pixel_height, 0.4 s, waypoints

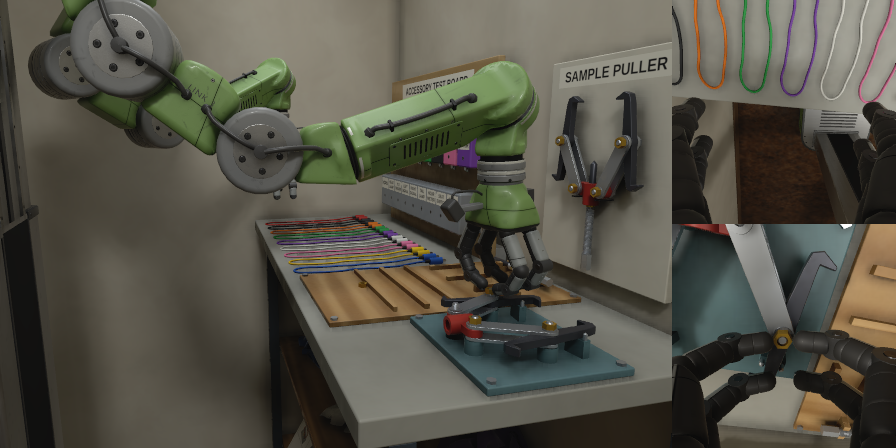R 222 217 666, 6 100 3, -44 0 90, 14, tips 18 -15 130, 18 15 131, -18 15 130, -18 -15 130. L -137 140 1200, 0 100 0, 31 0 -95, 126, tips 18 74 147, 18 -74 147, -18 -74 147, -18 74 147. Base. Camera 259, 0 18 98, 100 1 0

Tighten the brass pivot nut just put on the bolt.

R488287042500389500501t500500500i500500500m500500500r500500500 L277189119 B500500500
